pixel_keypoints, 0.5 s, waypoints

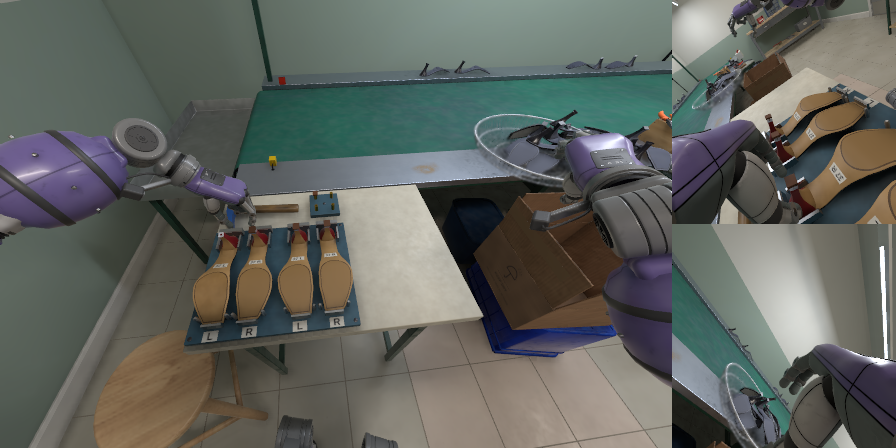R 421 -89 409, 52 10 85, 7 -99 7, 68, tips 15 5 124, 23 88 125, 6 88 125, -10 41 66. L -223 -3 520, 2 67 75, -99 9 -6, 20, tips 15 -23 125, 14 -71 125, 6 -43 74, -10 -40 66. Base. Head 10 50. Camera 510, 0 -64 -77

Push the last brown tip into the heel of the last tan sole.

R758390499728464499728389500t500500500i500500500m500500500r500500500 L412398582423471549439457573t500501500i501500501m500500499r500500500 B500500500 E500500
